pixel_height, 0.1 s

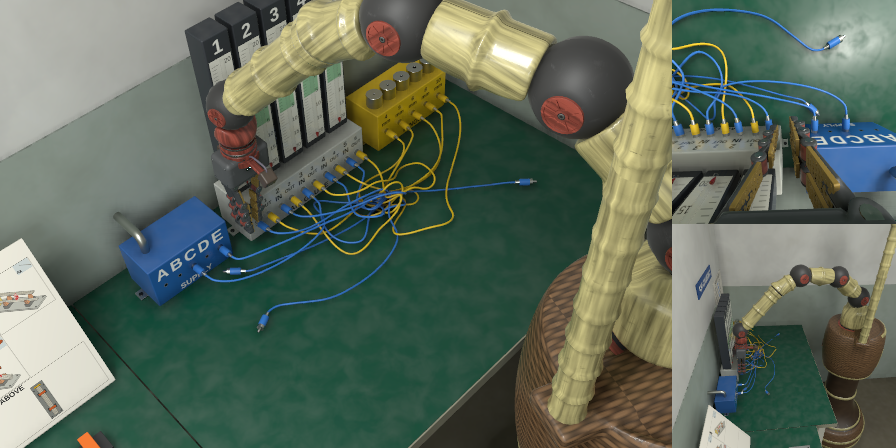R -232 1079 1011, -4 100 3, -72 0 -69, 18. Base. Camera 1186, -5 74 67, 100 6 0

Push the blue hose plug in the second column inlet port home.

R271200107500500500500 B500500500
